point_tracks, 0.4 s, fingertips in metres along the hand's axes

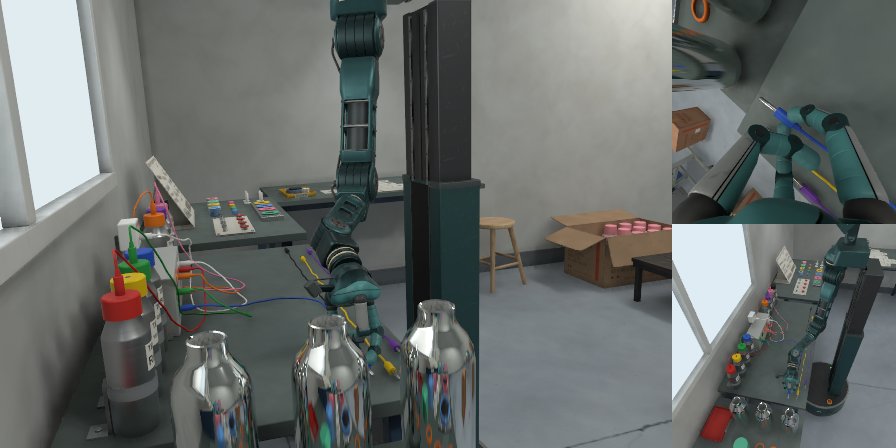R 45 225 909, 16 95 -26, -24 30 92, 21, tips 0 29 105, 12 7 152, -12 7 152. Base. Camera 447, -5 -98 -20
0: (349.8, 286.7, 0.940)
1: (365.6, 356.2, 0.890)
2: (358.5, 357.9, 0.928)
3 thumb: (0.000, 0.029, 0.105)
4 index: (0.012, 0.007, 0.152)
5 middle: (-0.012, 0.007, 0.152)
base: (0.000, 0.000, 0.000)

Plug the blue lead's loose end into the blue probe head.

0: (334.3, 231.8, 0.942)
1: (332.8, 298.4, 0.889)
2: (325.0, 300.9, 0.910)
3 thumb: (0.000, 0.029, 0.106)
4 index: (-0.003, -0.001, 0.143)
5 middle: (0.003, -0.001, 0.143)
